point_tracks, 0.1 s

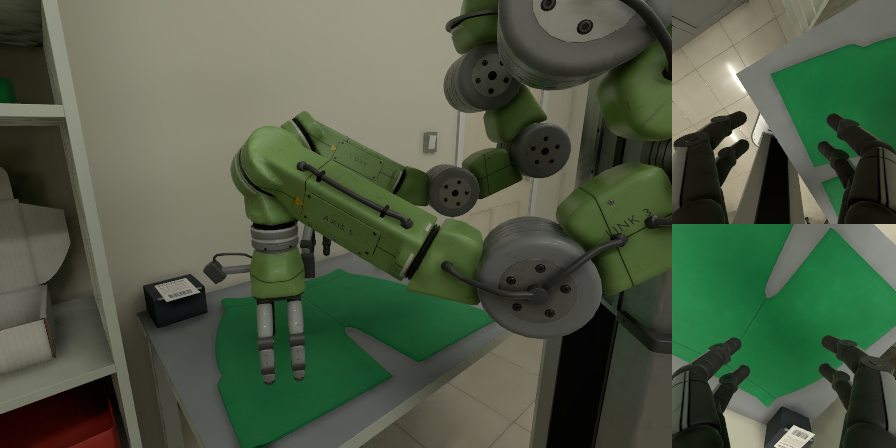R -56 71 755, 3 97 24, -31 24 -92, 90, tips 18 -56 147, 18 50 147, -18 50 147, -18 -50 147. L -74 173 493, 3 97 24, -16 -24 96, 89, tips 18 55 147, 18 -50 147, -18 -50 147, -18 50 147. Base. Camera 1232, -2 -97 -24
0: (305.9, 200.9, 0.726)
1: (317.7, 248.4, 0.806)
2: (298.2, 265.3, 0.705)
3: (0.018, -0.056, 0.147)
4: (0.018, 0.050, 0.147)
5: (-0.018, 0.050, 0.147)
6: (-0.018, -0.050, 0.147)
10: (276.3, 266.3, 0.464)
11: (281.3, 326.9, 0.546)
12: (283.0, 372.4, 0.441)
13: (0.018, 0.055, 0.147)
14: (0.018, -0.050, 0.147)
15: (-0.018, -0.050, 0.147)
16: (-0.018, 0.050, 0.147)
base: (0.000, 0.000, 0.000)

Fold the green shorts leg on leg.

0: (299.0, 201.3, 0.737)
1: (310.5, 249.4, 0.809)
2: (291.3, 263.1, 0.724)
3: (0.018, -0.048, 0.147)
4: (0.018, 0.039, 0.147)
5: (-0.018, 0.039, 0.147)
6: (-0.018, -0.039, 0.147)
10: (273.1, 269.5, 0.466)
11: (273.9, 333.0, 0.538)
12: (285.4, 370.2, 0.452)
13: (0.018, 0.048, 0.147)
14: (0.018, -0.039, 0.147)
15: (-0.018, -0.039, 0.147)
16: (-0.018, 0.039, 0.147)
